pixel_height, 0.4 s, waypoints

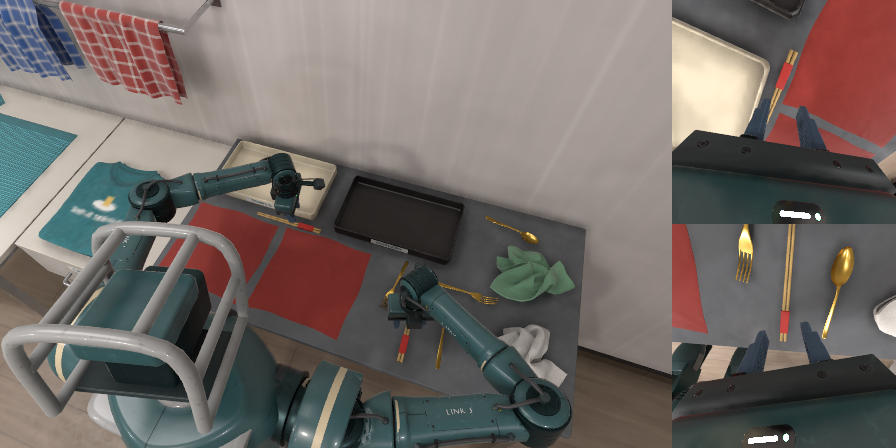R 147 1024 395, 0 100 0, 100 0 -2, 46. L -146 1020 726, 3 99 10, -19 10 -98, 37. Base. Camera 1122, -2 83 56, 100 3 0

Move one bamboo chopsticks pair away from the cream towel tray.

R409329078500533500494 L296213084501516501493 B500500500
